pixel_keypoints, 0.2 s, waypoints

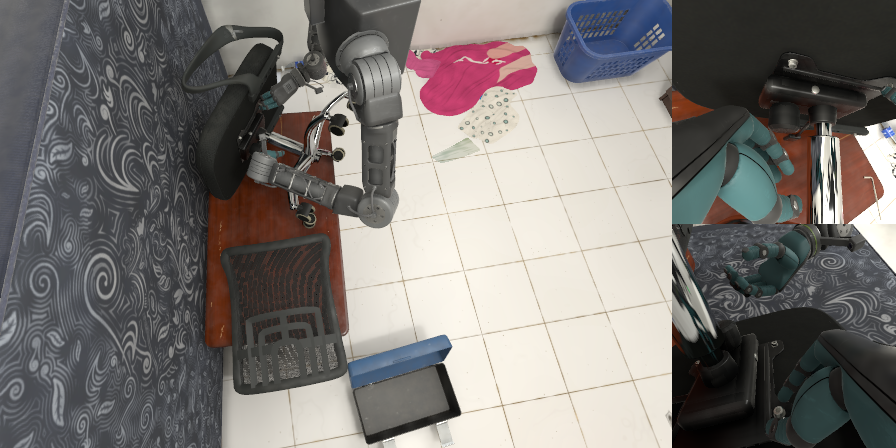R -252 -419 1371, -82 19 54, -28 69 -67, 10, tips 15 29 125, 16 65 125, 7 44 74, -10 40 66. L -201 -238 1331, 52 -33 78, 83 -3 -56, 22, tips 15 -29 124, 21 -66 126, 4 -66 125, -12 -66 122. Base. Camera 1839, 1 -34 -94

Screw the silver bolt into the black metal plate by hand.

R453302502430319500427323505t500506500i500496500m500500500r500500500 L417405500t500500500i500500500m500500499r500501500 B500500500
